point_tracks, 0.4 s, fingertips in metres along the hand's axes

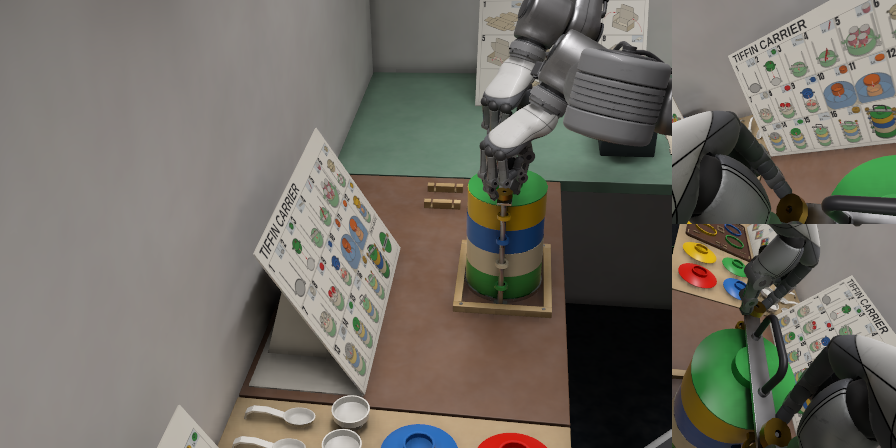R 312 -144 1528, 7 84 53, -72 42 -56, 10, tips 15 31 134, 17 68 135, 7 47 76, -10 43 67. L 275 -57 1392, 7 85 52, 92 -25 29, 11, tips 15 -31 134, 16 -69 135, 7 -48 74, -11 -43 66. Base. Camera 950, -7 -85 -53
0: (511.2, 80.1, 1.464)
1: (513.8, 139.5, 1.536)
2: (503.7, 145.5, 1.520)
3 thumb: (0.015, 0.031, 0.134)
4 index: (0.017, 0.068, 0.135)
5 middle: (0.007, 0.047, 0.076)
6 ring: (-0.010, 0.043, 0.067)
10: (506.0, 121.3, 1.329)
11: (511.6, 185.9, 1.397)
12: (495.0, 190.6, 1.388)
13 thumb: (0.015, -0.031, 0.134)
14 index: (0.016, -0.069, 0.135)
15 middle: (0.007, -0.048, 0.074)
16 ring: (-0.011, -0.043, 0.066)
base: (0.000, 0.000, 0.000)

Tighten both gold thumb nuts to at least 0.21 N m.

0: (512.0, 80.6, 1.465)
1: (514.8, 142.6, 1.529)
2: (503.7, 143.5, 1.529)
3 thumb: (0.018, 0.055, 0.125)
4 index: (0.021, 0.045, 0.126)
5 middle: (0.007, 0.047, 0.071)
6 ring: (-0.010, 0.044, 0.062)
10: (505.9, 122.4, 1.329)
11: (509.5, 189.5, 1.390)
12: (497.1, 188.3, 1.396)
13 thumb: (0.016, -0.052, 0.128)
14 index: (0.019, -0.048, 0.128)
15 middle: (0.007, -0.048, 0.070)
16 ring: (-0.011, -0.045, 0.061)
